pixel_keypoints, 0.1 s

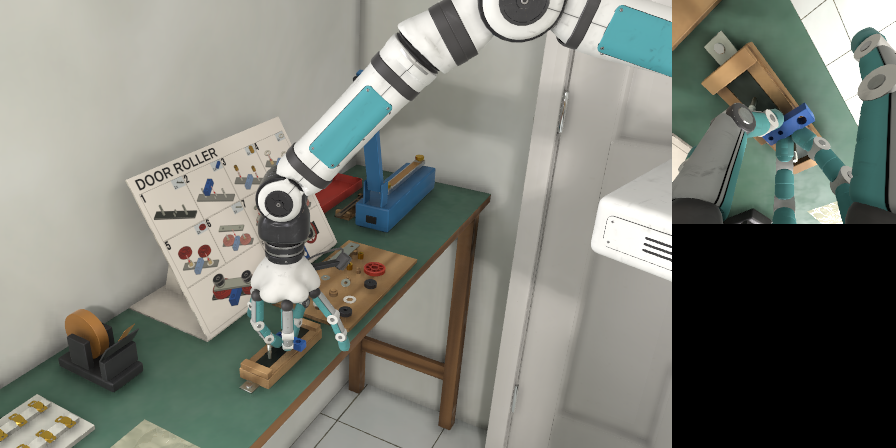R -79 181 1048, -1 90 44, -49 38 -78, 15, tips 0 -14 147, 89 -29 145, 9 13 146, -9 13 146, -89 -29 145. Camera 665, 1 -90 -44

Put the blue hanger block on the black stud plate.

R449572501453662496447672507t500509495i500500500m498494497r503494497l500500500
